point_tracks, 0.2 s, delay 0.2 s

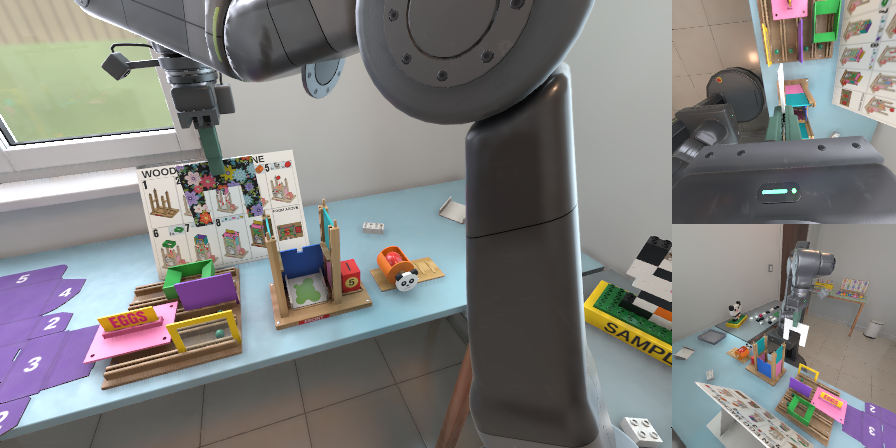R -186 -91 475, 4 84 54, -28 -51 81, 3. Base. Camera 1303, -3 -84 -54
0: (193.3, 80.5, 0.410)
1: (215.7, 167.2, 0.466)
2: (216.2, 161.9, 0.485)
base: (0.000, 0.000, 0.000)

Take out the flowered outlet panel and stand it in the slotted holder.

0: (179.5, 147.0, 0.451)
1: (201.1, 219.0, 0.508)
2: (202.0, 213.2, 0.524)
